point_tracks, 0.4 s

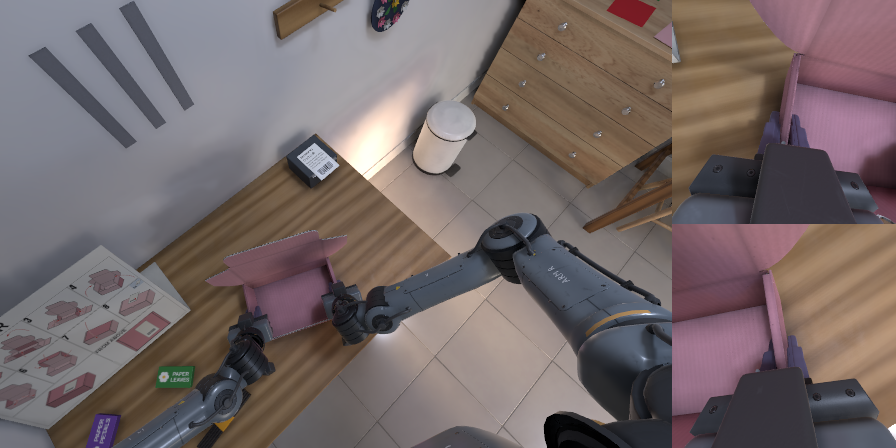R 0 178 897, -17 -19 97, 95 -29 11, 13. L -222 243 860, -17 -21 96, 95 -30 11, 15. Base. Camera 928, 0 -36 -93
0: (343.3, 304.6, 0.781)
1: (329.4, 288.0, 0.895)
2: (340.5, 284.2, 0.899)
10: (249.1, 337.6, 0.744)
11: (259.2, 310.8, 0.862)
12: (246.5, 315.1, 0.858)
base: (0.000, 0.000, 0.000)

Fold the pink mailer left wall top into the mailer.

0: (343.4, 305.3, 0.784)
1: (330.8, 287.1, 0.898)
2: (338.8, 284.5, 0.901)
10: (249.0, 335.9, 0.755)
11: (255.8, 310.7, 0.872)
12: (248.6, 313.1, 0.869)
